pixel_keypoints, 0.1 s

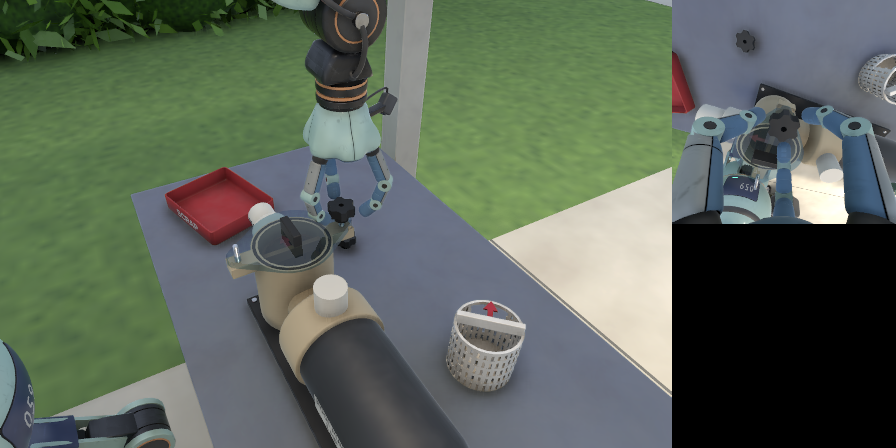R 7 -27 666, 1 78 63, 30 60 -74, 49, tips 0 -33 146, 28 16 146, -28 16 146. Base. Camera 1248, -2 -78 -63

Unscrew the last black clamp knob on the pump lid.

R504349499509446503501494496t500500500i501500500m500500500 B500500500
